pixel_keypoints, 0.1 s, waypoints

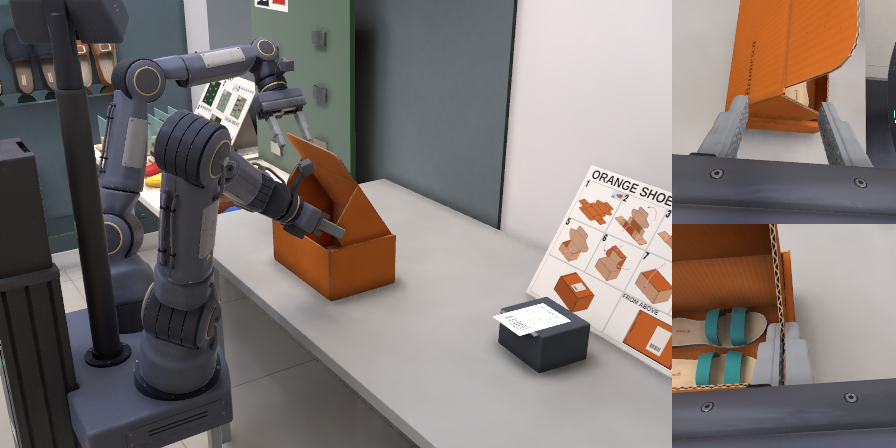R 2 15 1541, 71 36 61, 53 29 -79, 2. L -97 -195 1728, 37 91 -21, -84 23 -49, 57. Base. Camera 738, -1 -93 -37

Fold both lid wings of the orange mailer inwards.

R457477500498508498503512501 L448276482454349483486337484 B500499500
